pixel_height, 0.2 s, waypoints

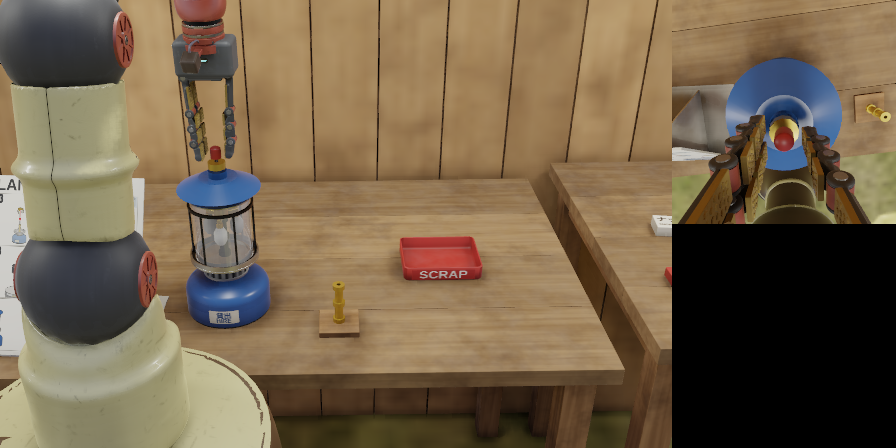R -206 507 1205, 0 100 1, 100 0 -8, 32. Base. Camera 825, -1 48 88, 100 1 0

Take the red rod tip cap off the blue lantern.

R214144318500500500476
